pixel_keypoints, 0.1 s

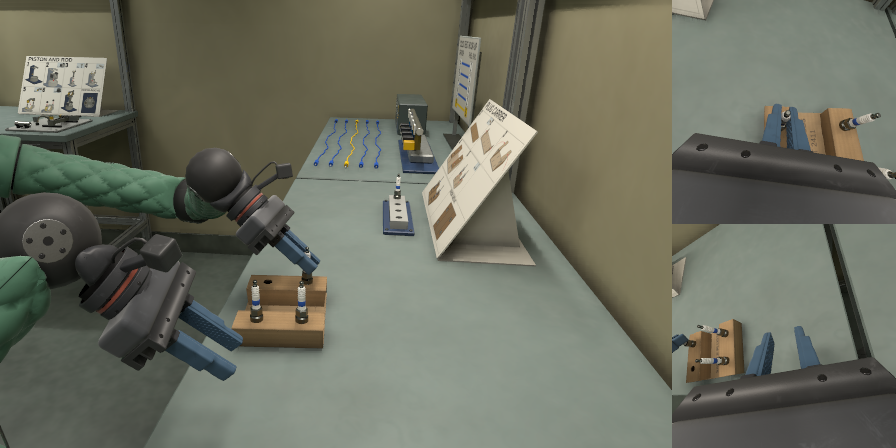R -120 141 529, 70 60 39, -2 56 -83, 30. L -43 64 798, 73 68 11, -20 36 -91, 9. Base. Camera 430, 2 -93 -38

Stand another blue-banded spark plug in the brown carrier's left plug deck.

R295601500394665500384719500 L419484500469568487476548511 B500500500
